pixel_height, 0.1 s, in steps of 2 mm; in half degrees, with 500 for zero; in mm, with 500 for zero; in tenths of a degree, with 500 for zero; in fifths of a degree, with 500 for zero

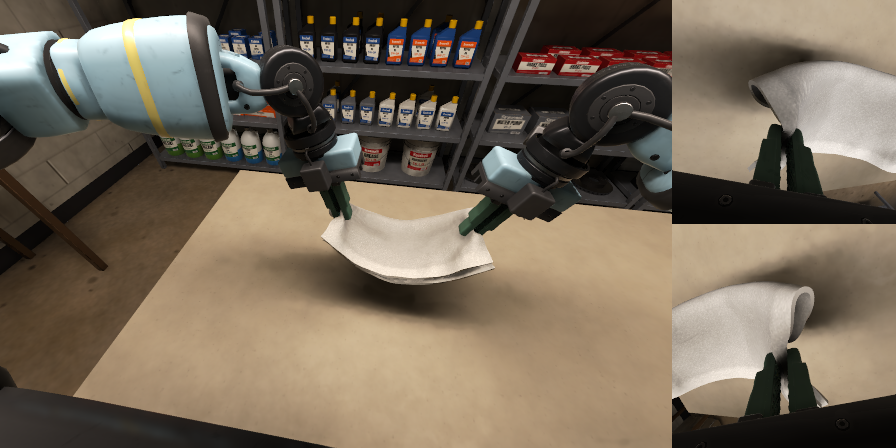R 214 301 282, -31 95 6, 93 32 -19, 9. L 10 301 322, 31 95 -7, 93 -32 -20, 7. Base. Head 9 46. Camera 1338, 0 72 70, 100 0 0

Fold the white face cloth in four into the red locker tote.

R471228518500500500496 L341210519500500500499 B498488500 E500501
